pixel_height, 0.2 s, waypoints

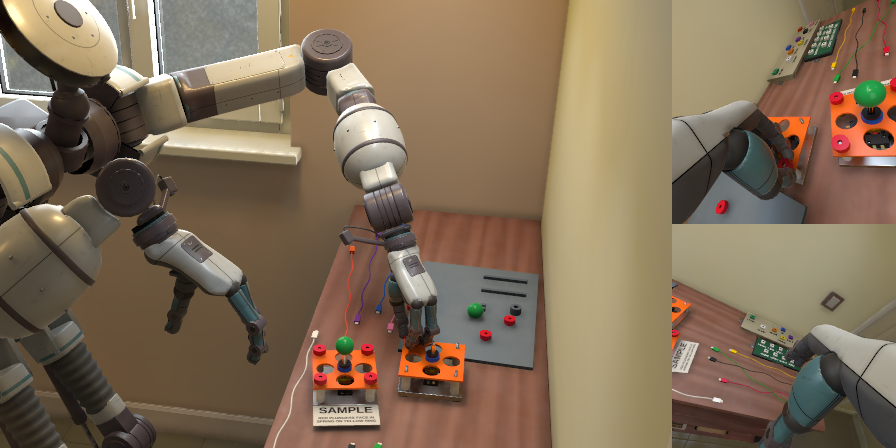R -170 740 1108, 0 100 0, 92 0 -40, 119, tips 21 -14 152, 30 130 154, 6 130 155. L 154 988 1484, 1 100 0, -53 0 85, 11, tips 24 -42 152, 34 -75 154, 8 -73 153. Base. Camera 1059, 0 45 89, 100 -1 0

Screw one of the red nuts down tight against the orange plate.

R214333319 L410333071499525500489t497474490i497515494m500512494 B500500500
